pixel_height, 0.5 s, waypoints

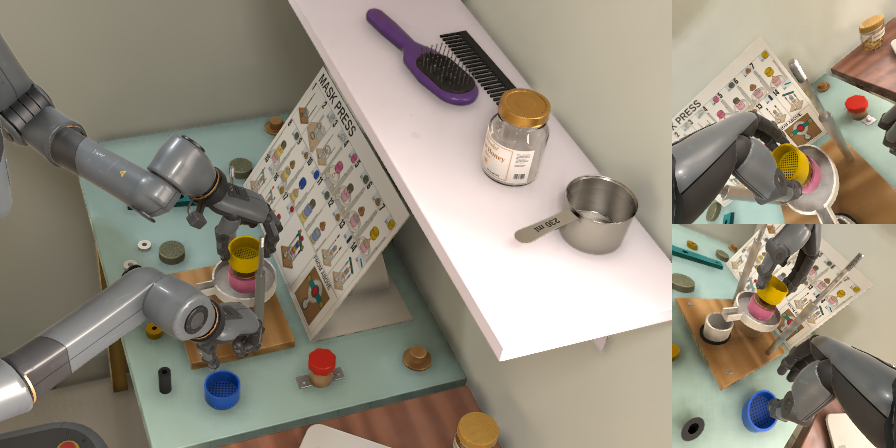R -74 1268 1047, -1 100 0, 72 0 70, 36, tips 17 20 123, 26 73 125, 6 73 124, -13 41 66. L -57 1208 1218, -1 100 -1, -94 -1 -33, 51, tips 16 -13 124, 27 -80 125, 6 -81 125, -13 -42 57. Base. Camera 1350, 5 68 73, 100 -8 0

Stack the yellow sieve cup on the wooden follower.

R227352082t500500500i500500500m500500500r500500500 L245250140500500500505t500503500i500497500m500496500r500501500 B500500500
